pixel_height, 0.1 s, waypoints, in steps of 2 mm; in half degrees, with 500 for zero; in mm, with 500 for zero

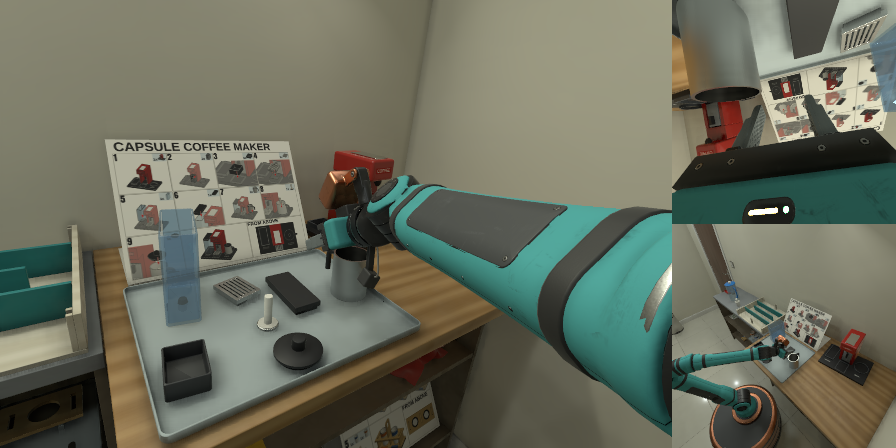R 5 263 616, -47 54 70, -83 0 -56, 56. Camera 1250, 3 34 94, 100 -9 0

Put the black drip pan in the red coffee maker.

R301256493492504496504
